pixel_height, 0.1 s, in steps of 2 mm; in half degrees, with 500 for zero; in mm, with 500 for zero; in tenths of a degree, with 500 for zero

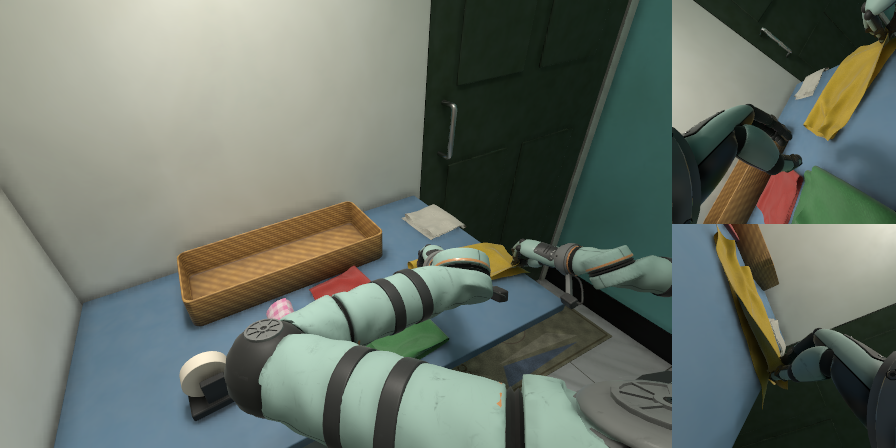R 378 566 634, -5 83 56, -65 -45 61, 0, tips 13 35 106, 18 41 105, 4 39 106. L 139 489 517, -13 94 31, -2 31 -95, 23, tips 12 -22 105, 18 -57 105, 4 -57 105. Base. Camera 1370, -5 56 83, 100 8 0

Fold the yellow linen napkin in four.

R518261402t502526489i497484493m500493496 L426277440500500500501t500500500i500500500m500500500 B500500500
